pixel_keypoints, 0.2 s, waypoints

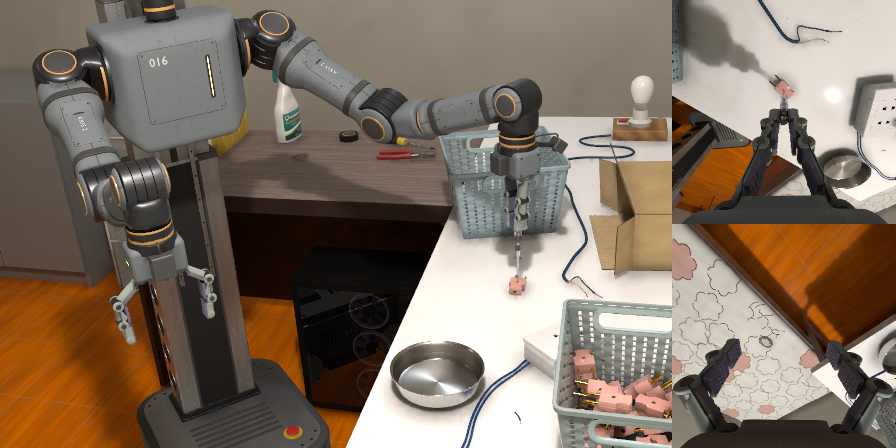R -242 152 1185, 9 90 42, 89 -27 38, 106. L 334 -8 1495, 9 90 43, 38 37 -85, 11. Camera 806, -9 -90 -42

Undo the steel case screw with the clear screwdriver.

R320545500293674500375633500 L678403502681496504675489499
